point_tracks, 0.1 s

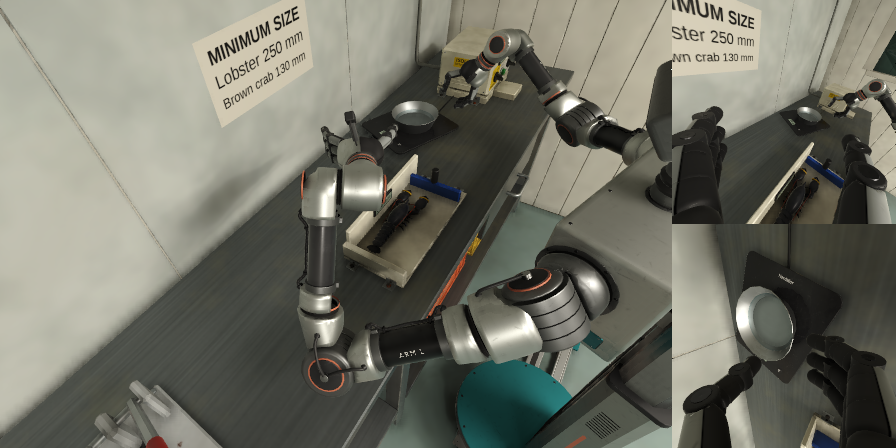R 414 -458 1328, -40 38 83, 77 64 7, 50, tips 0 -35 145, 23 33 146, 0 33 146, -23 34 146. L 52 -196 826, 3 -58 81, 98 -14 -14, 126, tips 0 76 145, 23 -74 147, 0 -74 147, -23 -74 147. Base. Camera 864, -9 -68 -73
0: (475.6, 69.5, 1.228)
1: (444.2, 87.4, 1.325)
2: (458.9, 100.5, 1.330)
3: (0.000, -0.035, 0.145)
4: (0.023, 0.033, 0.146)
5: (0.000, 0.033, 0.146)
6: (-0.023, 0.034, 0.146)
10: (359.9, 158.1, 0.728)
11: (391.8, 128.4, 0.816)
12: (326.3, 139.9, 0.836)
13: (0.000, 0.076, 0.145)
14: (0.023, -0.074, 0.147)
15: (0.000, -0.074, 0.147)
16: (-0.023, -0.074, 0.147)
base: (0.000, 0.000, 0.000)

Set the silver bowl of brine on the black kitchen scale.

done
